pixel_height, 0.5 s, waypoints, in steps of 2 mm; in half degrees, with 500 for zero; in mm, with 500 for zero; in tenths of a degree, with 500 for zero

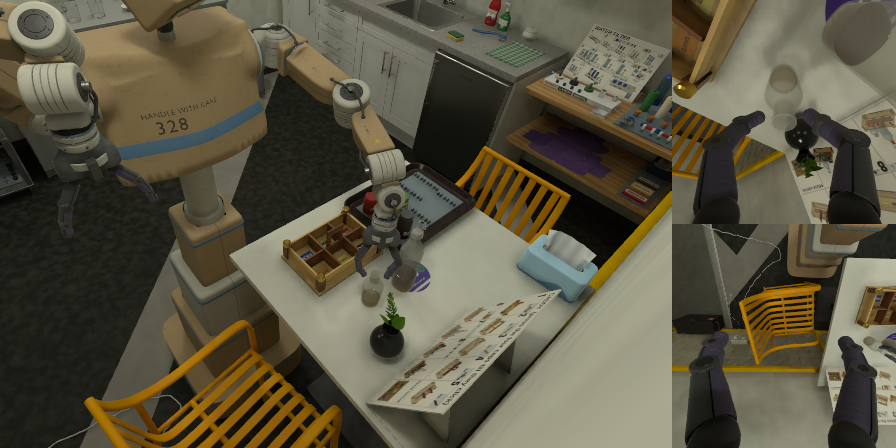R -364 542 529, 0 100 0, 77 0 64, 126, tips 0 -74 146, 0 74 147. L 162 872 670, -2 97 -25, 100 0 -7, 44, tips 0 30 146, 0 -30 146. Base. Camera 1947, 5 72 69, 100 -6 0

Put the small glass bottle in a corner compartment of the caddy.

R110211703i500500500 L374276533500500500501t500500500i500500500 B500500500
